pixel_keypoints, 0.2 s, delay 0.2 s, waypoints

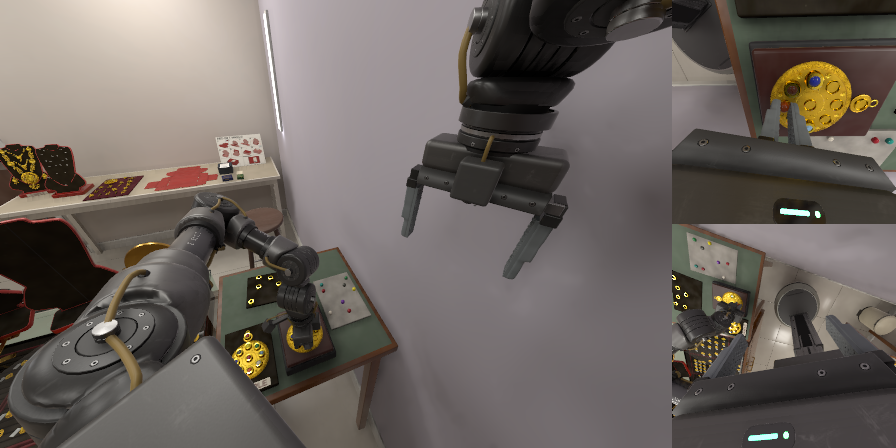R 147 25 278, 0 83 56, 78 35 -52, 110. L -83 342 652, 5 82 57, -12 -56 82, 12. Base. Camera 715, 0 -83 -56

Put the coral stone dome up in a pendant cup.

R655381497 L465638500471664506471684495 B500500499
